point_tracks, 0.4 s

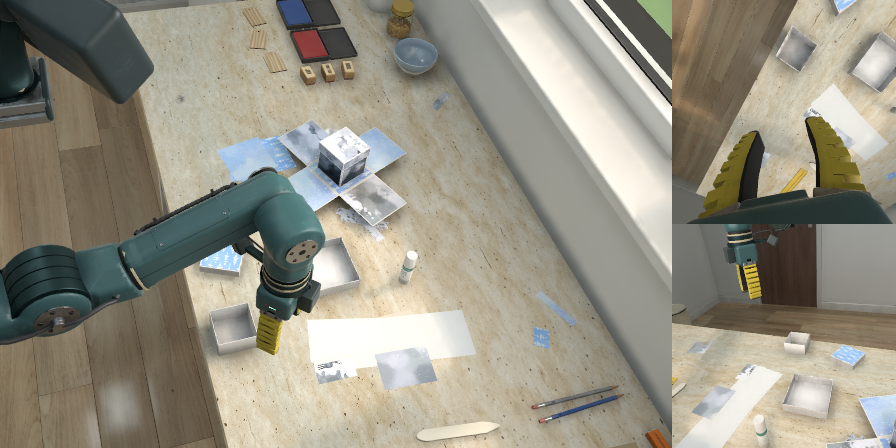R -83 152 1097, -12 61 78, 41 -69 60, 56. Camera 1168, 11 -61 -78
0: (284.3, 280.8, 1.003)
1: (267.3, 345.7, 1.074)
2: (290.4, 306.0, 1.120)

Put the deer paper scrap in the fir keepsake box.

0: (328.2, 280.0, 1.023)
1: (302.3, 335.7, 1.101)
2: (337.5, 312.8, 1.132)
